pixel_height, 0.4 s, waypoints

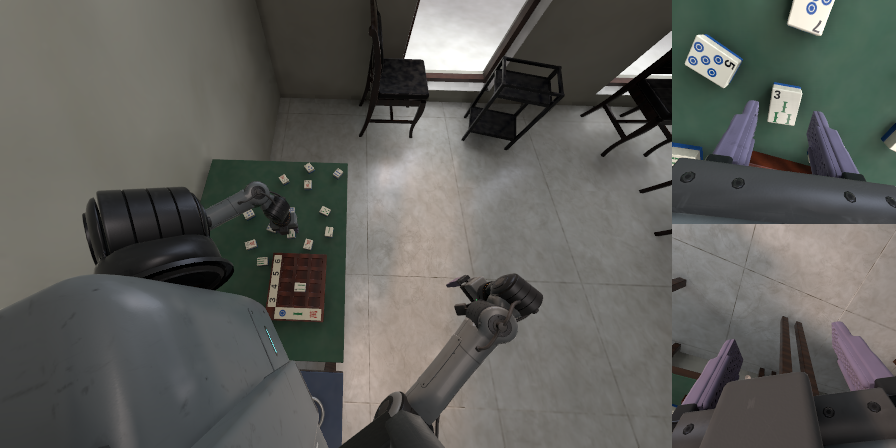R 384 710 33, 0 100 0, 51 0 -86, 94. L -194 874 311, 0 100 0, 99 0 13, 51. Base. Head 59 69. Camera 928, 0 93 36, 100 0 0

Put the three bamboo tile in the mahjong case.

R463298218 L289231033500500500500 B500500500
